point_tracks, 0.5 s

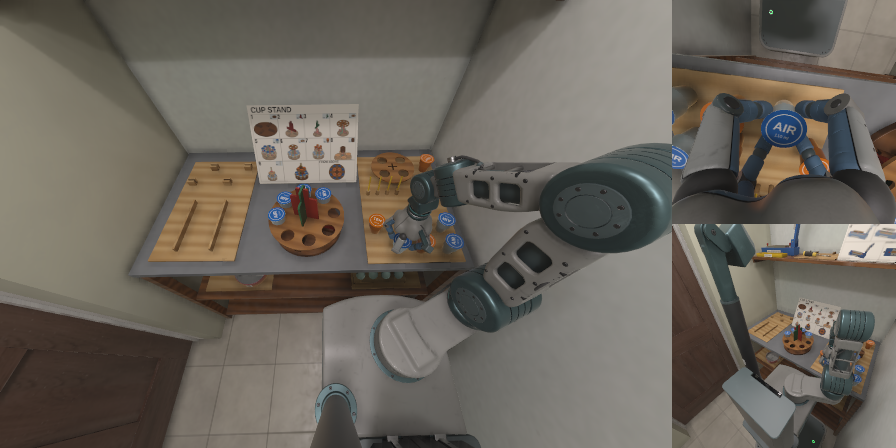R 215 55 727, 0 54 84, -81 -50 32, 48, tips 0 -33 157, 33 0 157, 0 34 157, -33 0 157. Base. Camera 726, 0 -55 -84
0: (412.2, 219.4, 0.627)
1: (410.9, 245.6, 0.716)
2: (392.1, 234.7, 0.738)
3: (0.000, -0.033, 0.157)
4: (0.033, 0.000, 0.157)
5: (0.000, 0.034, 0.157)
6: (-0.033, 0.000, 0.157)
base: (0.000, 0.000, 0.000)

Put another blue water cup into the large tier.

0: (377.4, 216.0, 0.610)
1: (378.9, 241.7, 0.703)
2: (364.2, 233.6, 0.719)
3: (0.000, -0.030, 0.156)
4: (0.028, 0.000, 0.155)
5: (0.000, 0.028, 0.155)
6: (-0.028, 0.000, 0.155)
